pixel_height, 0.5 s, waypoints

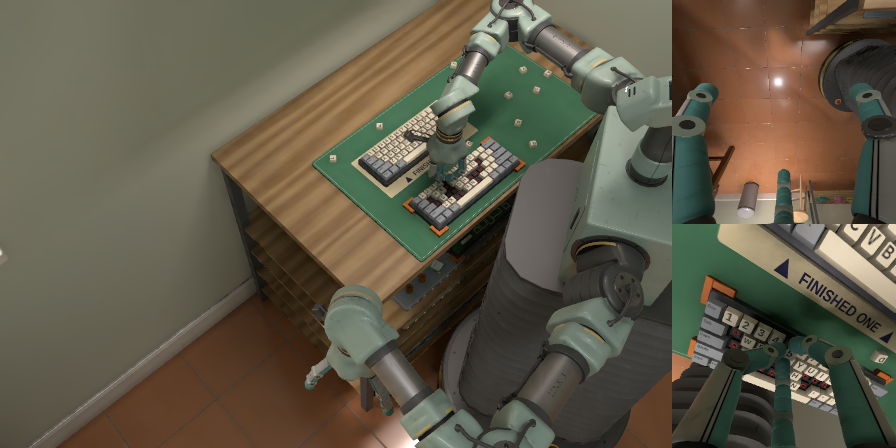R 212 1330 988, 0 100 0, 75 0 67, 8, tips 0 -6 145, 14 6 147, -13 6 147. L -5 1142 417, 0 100 0, 34 0 94, 142, tips 0 82 147, 71 -41 147, -71 -41 147. Base. Camera 1386, -3 84 54, 100 4 0

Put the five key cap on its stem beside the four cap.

R442176051500497500492t500502499i491498496m508498496 L355373245500500500500 B500500500
